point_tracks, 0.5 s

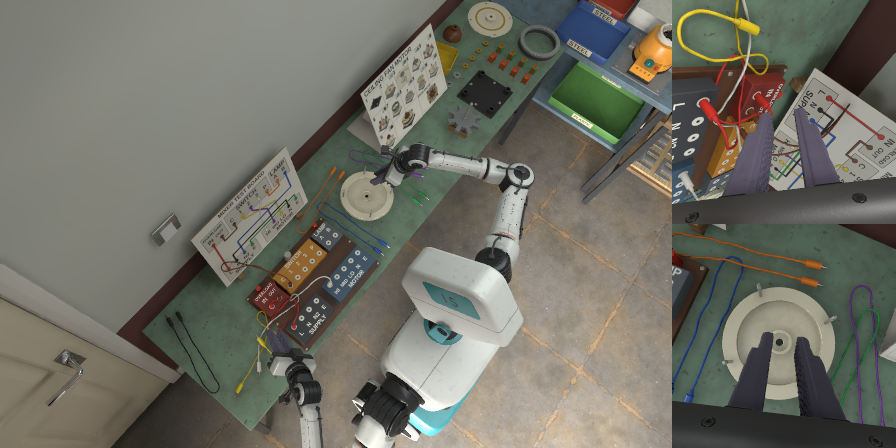R 138 -157 1869, -43 18 89, 41 -83 37, 23. L -185 336 1661, -43 -45 79, -81 -20 -55, 23. Base. Camera 1825, 5 -39 -92
0: (393.6, 167.4, 1.763)
1: (372.9, 182.1, 1.861)
2: (377.8, 171.9, 1.877)
10: (288.6, 358.8, 1.567)
11: (268.1, 332.9, 1.650)
12: (280.4, 334.2, 1.673)
base: (0.000, 0.000, 0.000)

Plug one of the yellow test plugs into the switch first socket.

0: (393.6, 167.4, 1.763)
1: (372.8, 182.1, 1.861)
2: (377.7, 171.9, 1.877)
10: (279.6, 379.4, 1.595)
11: (261.1, 353.2, 1.681)
12: (274.0, 347.2, 1.689)
